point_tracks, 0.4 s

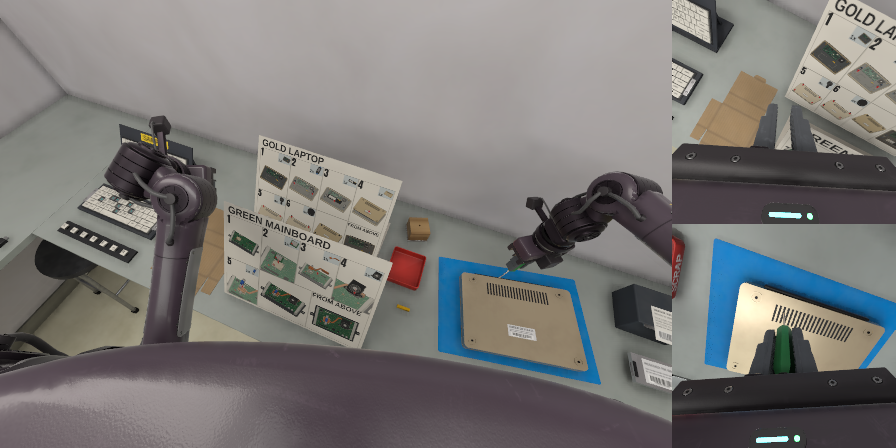R 452 101 705, 0 52 85, 98 -17 10, 18. L -288 -87 621, -1 -5 100, 100 -1 1, 14. Base. Camera 813, 0 -52 -85
0: (546.3, 240.8, 0.602)
1: (508.9, 264.8, 0.703)
2: (522.7, 261.9, 0.707)
10: (173.2, 177.1, 0.501)
11: (211.9, 183.3, 0.621)
12: (196.3, 183.4, 0.621)
base: (0.000, 0.000, 0.000)

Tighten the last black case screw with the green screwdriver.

0: (522.8, 238.4, 0.611)
1: (493.6, 263.4, 0.710)
2: (498.3, 258.7, 0.717)
10: (172.9, 177.0, 0.501)
11: (211.7, 183.2, 0.621)
12: (196.1, 183.2, 0.621)
